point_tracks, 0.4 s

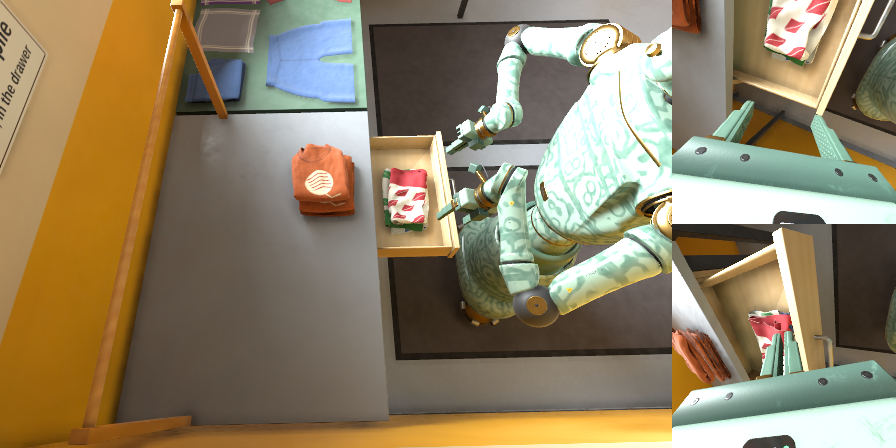R 386 -247 1283, -54 35 76, 84 22 50, 4. L 334 -18 1086, -37 40 84, 93 14 35, 80. Base. Camera 1896, -1 -41 -91
0: (480.0, 130.0, 1.192)
1: (447.6, 148.0, 1.277)
2: (452.6, 150.3, 1.289)
10: (482.4, 197.5, 0.985)
11: (467.3, 219.2, 1.103)
12: (438.2, 214.1, 1.069)
base: (0.000, 0.000, 0.000)

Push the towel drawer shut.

0: (488.7, 132.2, 1.212)
1: (454.4, 148.5, 1.290)
2: (457.9, 150.6, 1.302)
10: (482.4, 197.5, 0.985)
11: (467.3, 219.2, 1.104)
12: (438.2, 214.1, 1.069)
